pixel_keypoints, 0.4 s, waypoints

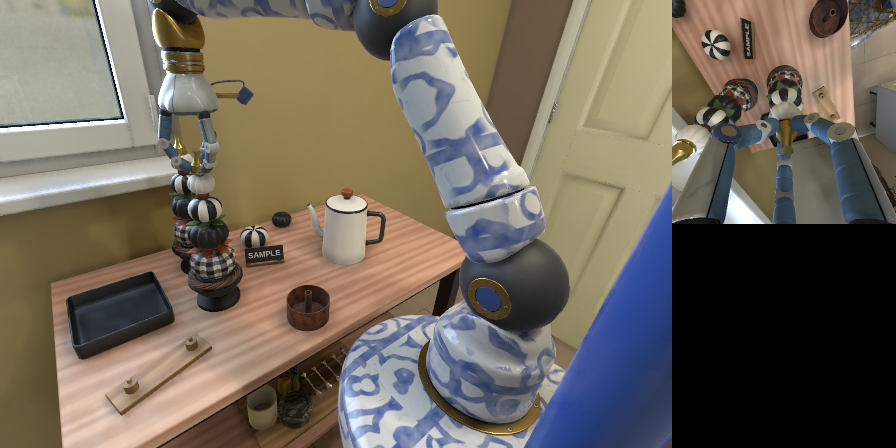R -245 -108 589, -5 88 47, -17 45 -88, 17, tips 0 -14 145, 16 8 145, -15 10 145. Base. Camera 1258, 4 -88 -47

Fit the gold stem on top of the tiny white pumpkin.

R353305500370409485357412518t500516492i476489485m523488485 B500501500
